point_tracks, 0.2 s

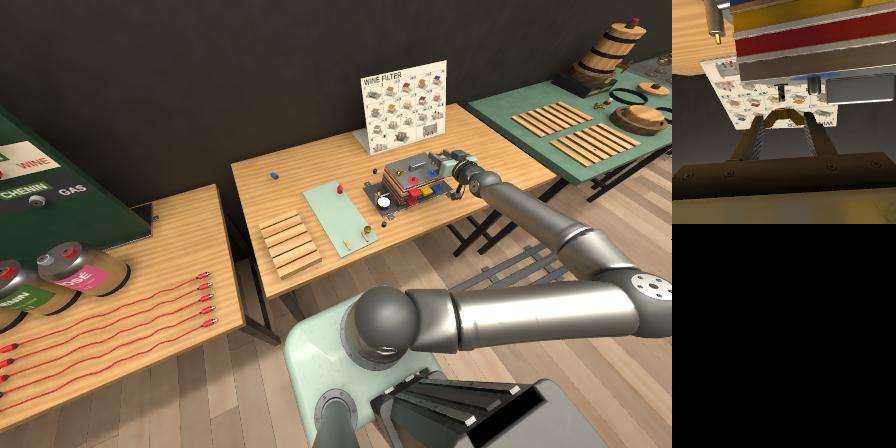R 362 -247 791, -23 -62 75, -97 20 -14, 45. Base. Camera 677, 0 -56 -83
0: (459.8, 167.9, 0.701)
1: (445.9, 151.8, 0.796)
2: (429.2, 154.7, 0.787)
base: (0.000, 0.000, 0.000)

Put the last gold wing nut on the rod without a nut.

0: (459.7, 168.3, 0.703)
1: (445.1, 152.4, 0.797)
2: (429.9, 155.0, 0.789)
